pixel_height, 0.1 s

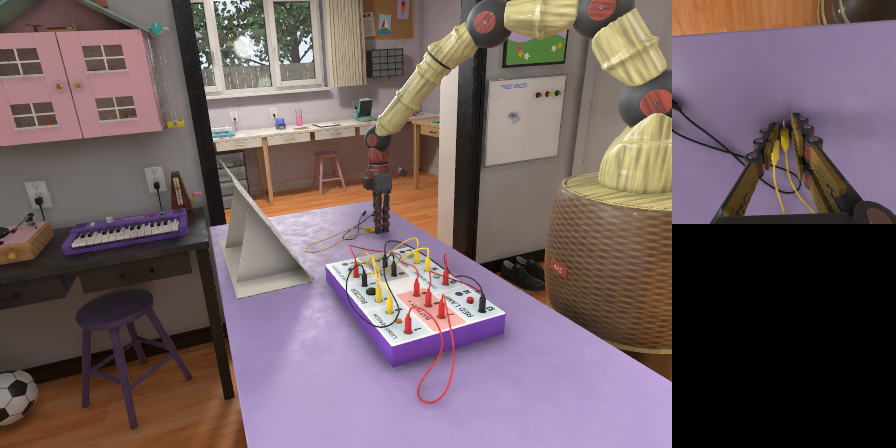R 111 468 1261, -1 100 0, 31 0 -95, 22. Base. Camera 490, -2 34 94, 100 6 0

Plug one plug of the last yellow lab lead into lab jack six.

R379225020500500500518 B500500500
